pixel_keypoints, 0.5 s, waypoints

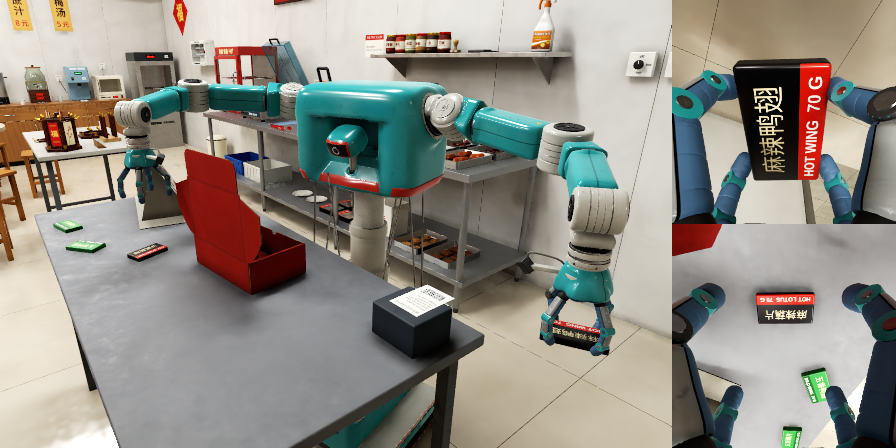R -526 -86 1241, 1 93 36, -98 7 -17, 106, tips 0 -60 123, 59 0 123, 0 60 123, -59 0 123. L 393 180 740, 2 94 35, -29 -33 90, 75, tips 0 44 123, 46 0 123, 0 -44 123, -47 0 123. Base. Camera 547, -1 -94 -35

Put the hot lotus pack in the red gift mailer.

R310442530341500529292505527t500500500i500500500m500500500r500500500 L748563500717641492754681510t500488498i482504498m502515497r516504498 B500500500
